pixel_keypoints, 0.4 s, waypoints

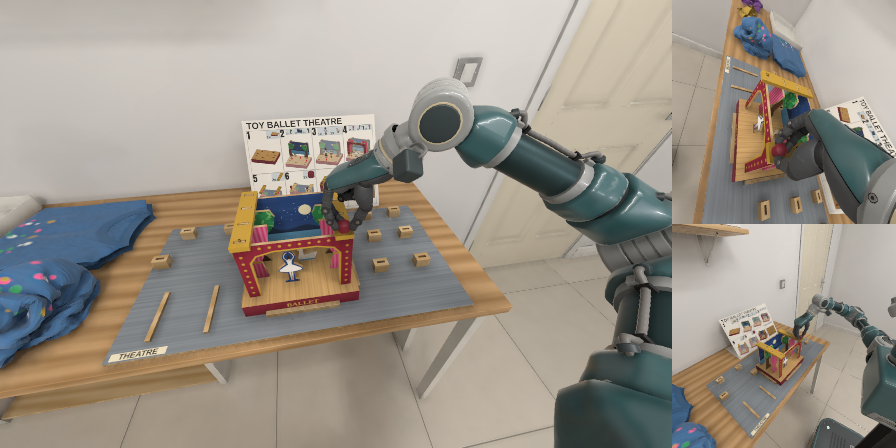R 17 -2 438, -3 76 65, -93 -25 25, 11, tips 13 34 124, 25 62 125, 5 59 125, -10 43 56, -22 42 51. Base. Head -17 40. Camera 500, 0 -77 -64

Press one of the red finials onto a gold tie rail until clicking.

R513404501518501499498493502t500499500i500501500m500501500r500500500l501499501 B500500500 E500500
